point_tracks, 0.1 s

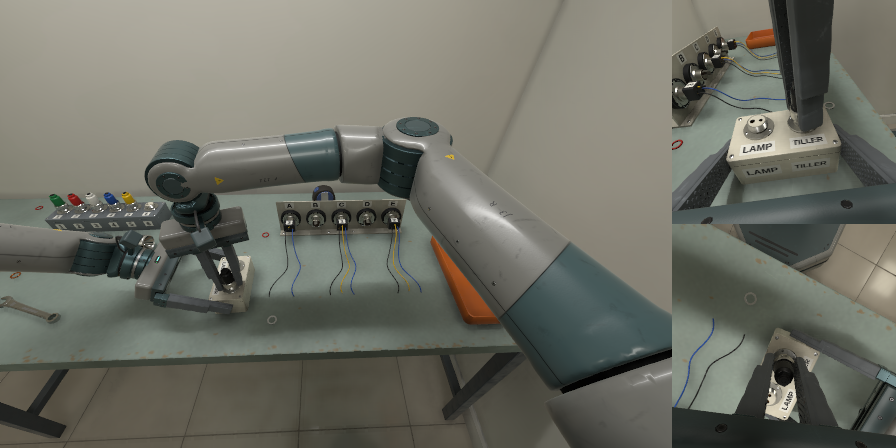R -223 118 548, 0 75 66, -94 23 -26, 27. L -236 133 597, 88 30 37, 9 66 -74, 120. Base. Head -5 41. Camera 1324, 0 -75 -66
0: (209.8, 238.9, 0.468)
1: (239.5, 276.4, 0.554)
2: (216.1, 282.7, 0.542)
10: (172.6, 269.3, 0.552)
11: (224.4, 309.4, 0.545)
12: (236.9, 258.1, 0.649)
base: (0.000, 0.000, 0.000)
head: (-0.086, 0.720)

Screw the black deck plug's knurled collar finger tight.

0: (209.5, 238.8, 0.468)
1: (232.8, 278.9, 0.549)
2: (222.8, 280.1, 0.546)
10: (172.8, 269.4, 0.552)
11: (225.1, 307.2, 0.549)
12: (236.6, 259.7, 0.645)
